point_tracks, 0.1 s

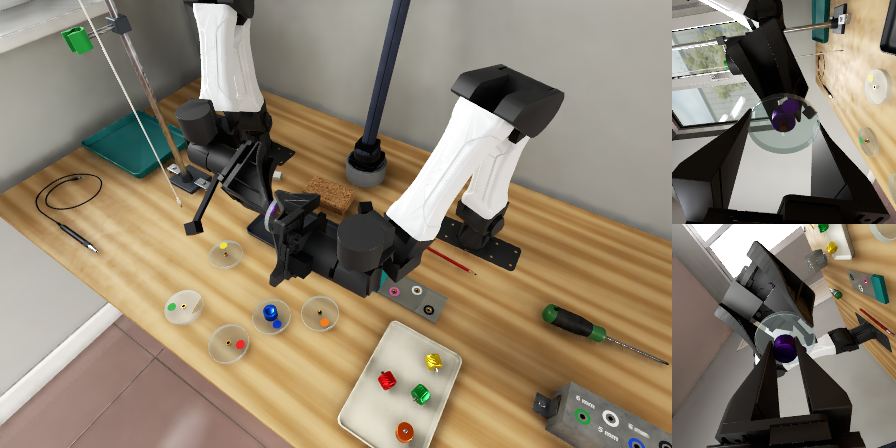R -116 -23 602, 84 42 -35, 20 36 91, 24. L -92 -18 596, -85 -40 34, -16 82 55, 69. Camera 634, -1 -64 -77
0: (213.2, 182.2, 0.644)
1: (260.4, 203.9, 0.582)
2: (270.2, 214.5, 0.622)
10: (341.8, 242.0, 0.556)
11: (277.3, 233.5, 0.621)
12: (281.3, 188.4, 0.572)

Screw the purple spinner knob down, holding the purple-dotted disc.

0: (214.5, 182.7, 0.646)
1: (259.5, 209.7, 0.586)
2: (273.2, 209.8, 0.622)
10: (341.9, 243.1, 0.556)
11: (271.2, 234.0, 0.602)
12: (287.7, 190.0, 0.590)
